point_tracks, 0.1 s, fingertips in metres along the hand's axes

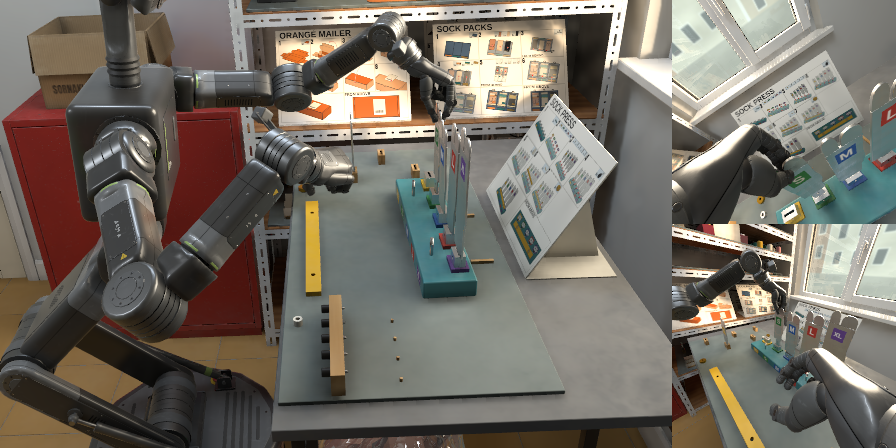R -27 -73 1259, -13 45 88, 83 -43 35, 28, tips 15 25 125, 23 69 126, 6 68 126, -10 40 66, -22 39 59. L 234 -245 1532, 9 93 36, -100 8 5, 0, tips 15 -40 124, 23 -54 125, 6 -53 126, -9 -41 60, -20 -39 54. Base. Camera 807, -4 -87 -48
0: (328.4, 148.6, 1.154)
1: (309.5, 189.2, 1.251)
2: (331.0, 178.6, 1.268)
3 thumb: (0.015, 0.025, 0.125)
4 index: (0.023, 0.069, 0.126)
5 middle: (0.006, 0.068, 0.126)
6 ring: (-0.010, 0.040, 0.066)
7 little: (-0.022, 0.039, 0.059)
10: (435.7, 61.9, 1.488)
11: (433.2, 115.8, 1.532)
12: (442.0, 115.0, 1.531)
13 thumb: (0.015, -0.040, 0.124)
14 index: (0.023, -0.054, 0.125)
15 middle: (0.006, -0.053, 0.126)
16 ring: (-0.009, -0.041, 0.060)
17 little: (-0.020, -0.039, 0.054)
base: (0.000, 0.000, 0.000)

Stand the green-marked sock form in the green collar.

0: (328.4, 148.6, 1.154)
1: (309.5, 189.2, 1.251)
2: (331.0, 178.7, 1.268)
10: (435.6, 63.3, 1.490)
11: (433.1, 117.0, 1.533)
12: (441.9, 116.3, 1.532)
13 thumb: (0.017, -0.056, 0.118)
14 index: (0.022, -0.047, 0.122)
15 middle: (0.006, -0.046, 0.122)
16 ring: (-0.010, -0.041, 0.061)
17 little: (-0.020, -0.039, 0.055)
